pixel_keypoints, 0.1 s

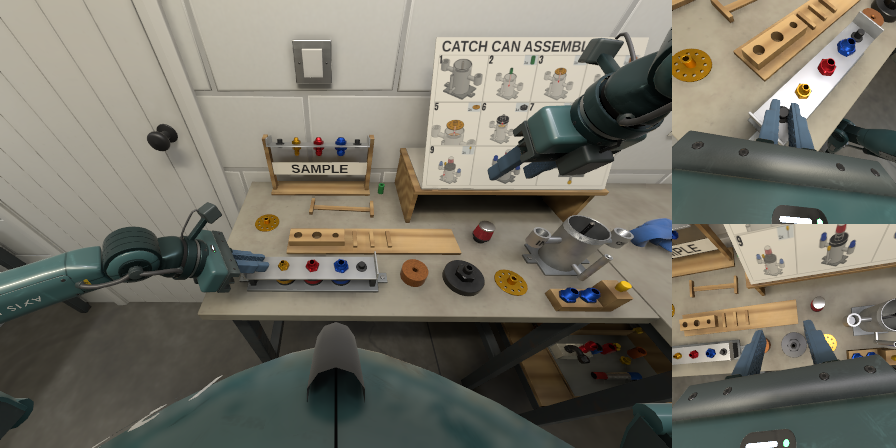R 280 -84 387, -5 24 97, 100 -6 7, 50. L -156 79 506, 61 18 77, 55 61 -58, 12. Base. Head 0 46. Camera 478, 0 -70 -71

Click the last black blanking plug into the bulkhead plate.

R756344508654420505696418505 L368558534427570536424560522 B500500500 E499500
